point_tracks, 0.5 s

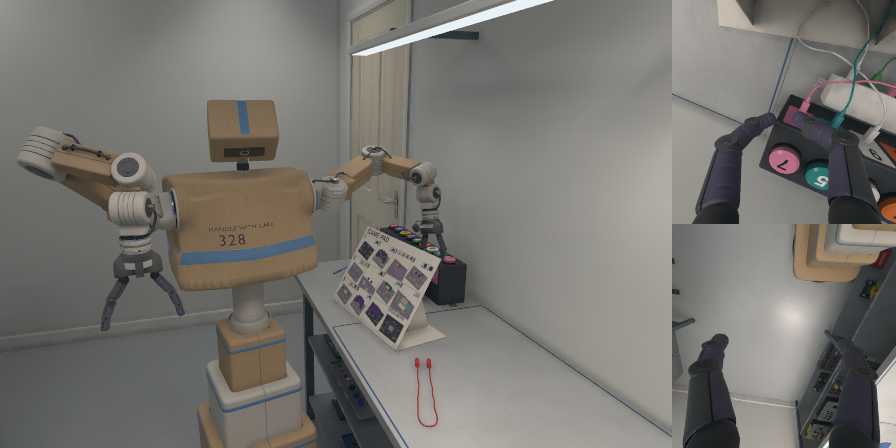R -405 196 960, 0 97 25, 89 -12 44, 126, tips 0 -74 146, 0 74 147. L 346 127 1599, 10 99 7, -61 1 79, 18, tips 0 18 146, 0 -17 147. Base. Camera 699, 0 -97 -25
0: (136.9, 261.9, 0.929)
1: (104.8, 323.1, 0.927)
2: (179.3, 308.7, 0.992)
3: (0.000, -0.074, 0.146)
4: (0.000, 0.074, 0.147)
10: (430.3, 225.3, 1.590)
11: (429.0, 258.8, 1.614)
12: (437.5, 259.4, 1.584)
13: (0.000, 0.018, 0.146)
14: (0.000, -0.017, 0.147)
base: (0.000, 0.000, 0.000)

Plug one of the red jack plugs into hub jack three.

0: (136.9, 261.9, 0.929)
1: (104.7, 323.1, 0.927)
2: (179.2, 308.7, 0.992)
10: (450.9, 239.0, 1.488)
11: (447.0, 275.4, 1.501)
12: (457.8, 275.9, 1.475)
